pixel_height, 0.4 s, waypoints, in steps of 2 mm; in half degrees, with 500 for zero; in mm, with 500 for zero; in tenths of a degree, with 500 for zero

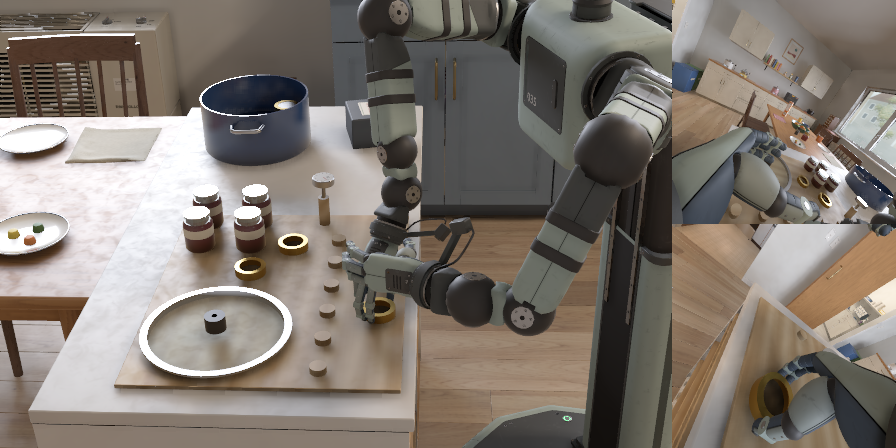R 28 967 1414, 0 100 0, -59 0 -81, 54, tips 13 4 105, 20 72 106, 5 71 105, -8 34 55. L 28 740 1234, -11 14 98, 99 0 11, 71, tips 12 2 104, 17 -81 105, 4 -81 105, -11 -81 102. Base. Camera 1792, -2 49 87, 100 5 0

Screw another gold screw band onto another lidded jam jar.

R377306412500500500483t501522498i499490500m500490498r500500498 L378246526500500500501t500500500i500499500m500500500r500500500 B500500500
